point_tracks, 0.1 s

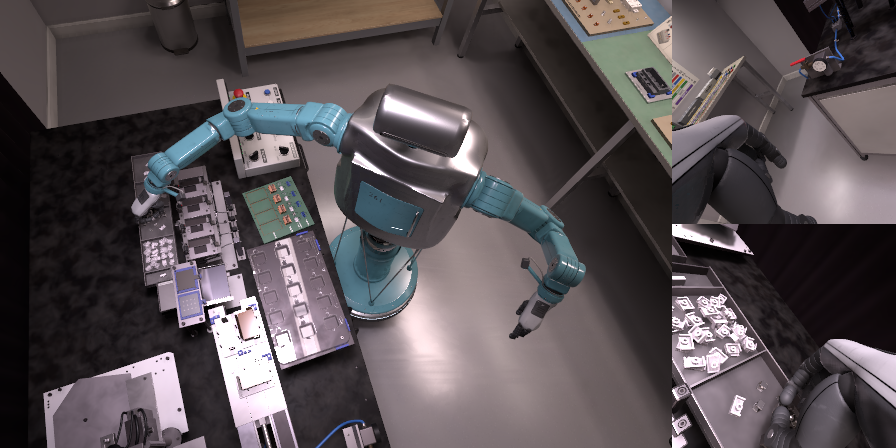R -596 -17 1443, -6 44 90, -82 48 -29, 0, tips 17 35 106, 19 55 108, 7 44 68. L 506 280 1248, -6 45 89, 44 -79 43, 39, tips 15 -10 124, 15 -84 125, 6 -44 74. Base. Camera 1634, 6 -44 -89
0: (139.4, 199.7, 1.336)
1: (154.6, 216.3, 1.446)
2: (148.8, 219.2, 1.440)
3: (0.017, 0.035, 0.106)
4: (0.019, 0.055, 0.108)
5: (0.007, 0.044, 0.068)
10: (534.8, 311.2, 1.141)
11: (517.8, 313.5, 1.261)
12: (512.1, 332.1, 1.236)
13: (0.015, -0.010, 0.124)
14: (0.015, -0.084, 0.125)
15: (0.006, -0.044, 0.074)
base: (0.000, 0.000, 0.000)

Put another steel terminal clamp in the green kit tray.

0: (137.9, 194.1, 1.311)
1: (153.4, 211.2, 1.421)
2: (147.6, 214.5, 1.415)
3: (0.018, 0.038, 0.105)
4: (0.019, 0.054, 0.107)
10: (534.8, 311.3, 1.141)
11: (517.8, 313.5, 1.261)
12: (512.1, 332.1, 1.236)
13: (0.014, -0.009, 0.124)
14: (0.015, -0.083, 0.125)
